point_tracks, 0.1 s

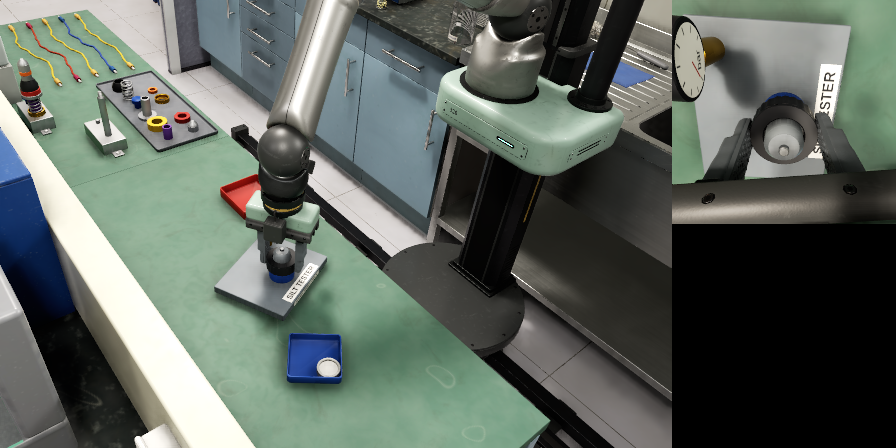R -93 61 1022, -7 76 65, 95 24 -18, 52. Camera 768, 7 -76 -65
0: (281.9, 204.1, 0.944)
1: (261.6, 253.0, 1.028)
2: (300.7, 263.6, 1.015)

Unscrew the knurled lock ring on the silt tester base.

0: (281.5, 204.2, 0.945)
1: (262.9, 260.0, 1.017)
2: (298.9, 257.4, 1.028)
